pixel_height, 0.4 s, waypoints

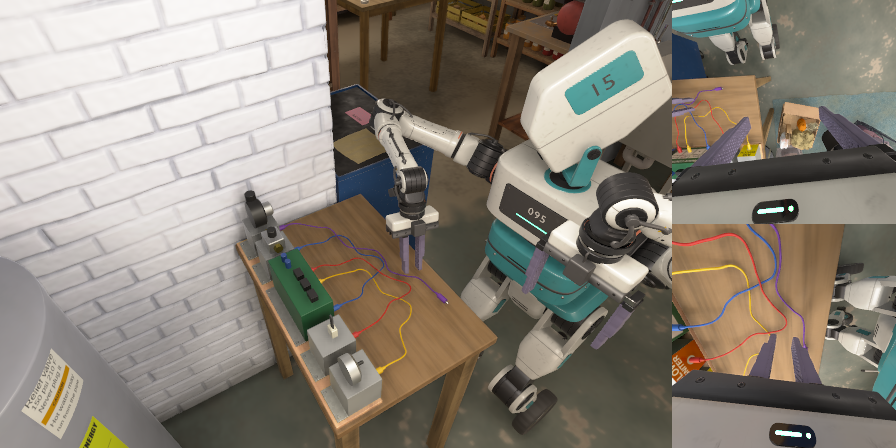R 168 906 749, 4 97 -25, 95 4 31, 29. L 370 650 424, 0 100 0, 56 0 -83, 128. Base. Camera 994, -3 70 71, 100 5 0

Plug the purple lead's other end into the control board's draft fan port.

R437280074500472496500 L561311344500500500500 B500500500
